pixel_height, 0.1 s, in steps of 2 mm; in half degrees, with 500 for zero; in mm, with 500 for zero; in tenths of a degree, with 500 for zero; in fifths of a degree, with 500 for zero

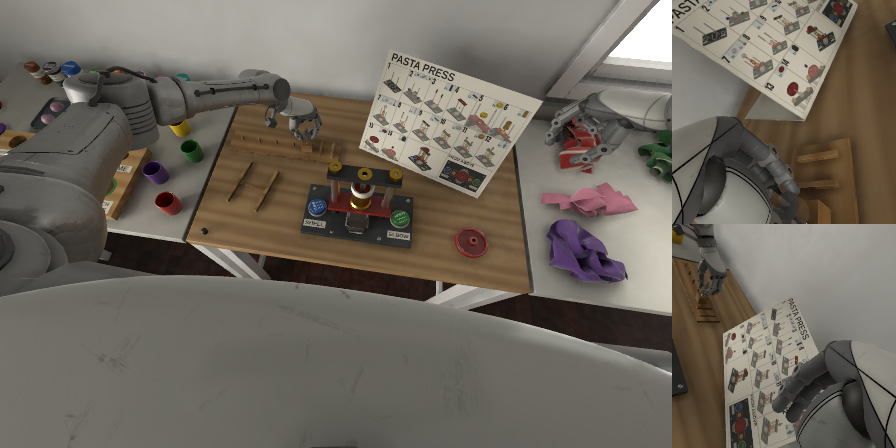R 438 428 348, -1 100 1, -44 -2 90, 37, tips 14 24 134, 25 77 135, 7 78 135, -11 43 71. L -96 708 628, 0 100 0, -93 0 -36, 20, tips 15 -32 134, 26 -68 136, 7 -68 136, -11 -43 67. Base. Head 9 66. Camera 1581, 0 91 41, 100 0 0

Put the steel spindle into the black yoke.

R565147576500500500501t500500500i500501500m500501500r500501500 L305128451500500500485t502483494i498511496m499508496r500500497 B500500500
